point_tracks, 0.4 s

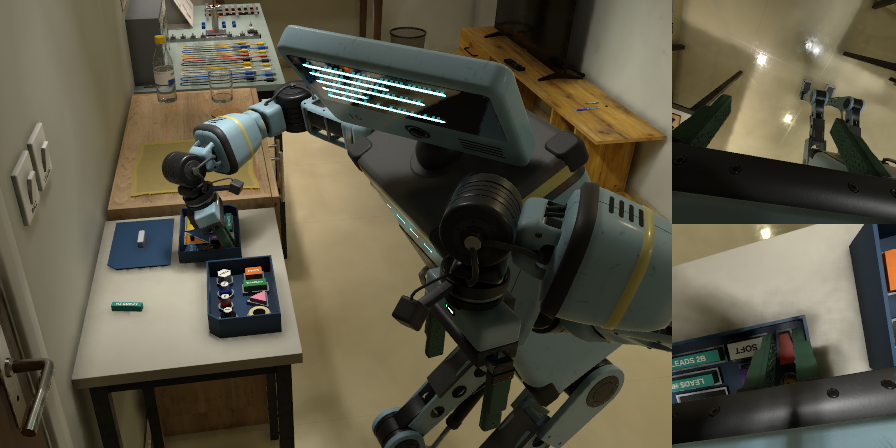R -237 45 1540, 37 76 53, 16 51 -84, 19. L 139 174 769, 0 86 52, -37 -48 80, 110. Base. Camera 1641, 0 -86 -52
0: (203.1, 201.2, 1.476)
1: (228.1, 238.4, 1.556)
2: (228.7, 247.9, 1.523)
10: (471.1, 292.5, 0.707)
11: (431.8, 343.0, 0.821)
12: (491.9, 420.7, 0.717)
base: (0.000, 0.000, 0.000)

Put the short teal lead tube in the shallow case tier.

0: (201.3, 192.2, 1.462)
1: (226.6, 230.1, 1.543)
2: (227.3, 239.5, 1.510)
10: (471.2, 292.5, 0.707)
11: (431.9, 343.0, 0.821)
12: (492.0, 420.6, 0.717)
